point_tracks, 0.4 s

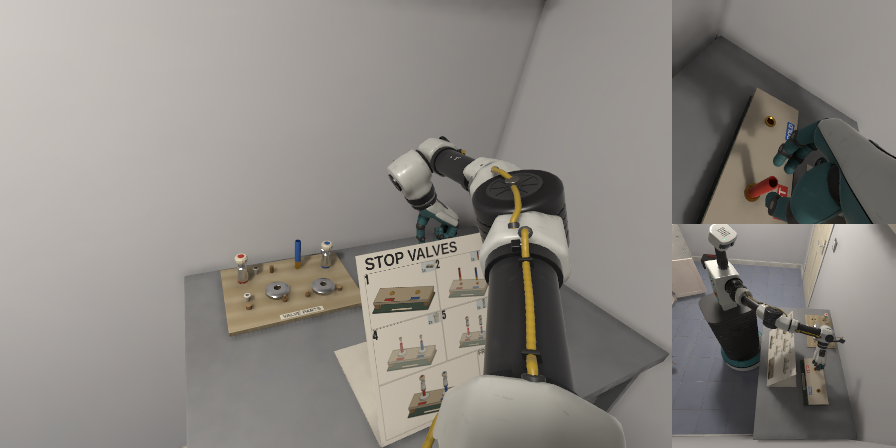R 239 44 813, -6 85 52, 97 -7 22, 28, tips 15 25 124, 24 68 125, 6 68 125, -10 40 66, -22 39 59. Base. Head -55 26. Camera 1406, 7 -87 -48
0: (440.9, 198.1, 0.750)
1: (421.4, 241.4, 0.808)
2: (438.6, 239.9, 0.818)
3: (0.015, 0.025, 0.124)
4: (0.024, 0.068, 0.125)
5: (0.006, 0.068, 0.125)
6: (-0.010, 0.040, 0.066)
7: (-0.022, 0.039, 0.059)
base: (0.000, 0.000, 0.000)
head: (-0.957, 0.452)

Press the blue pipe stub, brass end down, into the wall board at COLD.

0: (416.6, 190.0, 0.750)
1: (399.5, 235.0, 0.803)
2: (415.4, 232.0, 0.820)
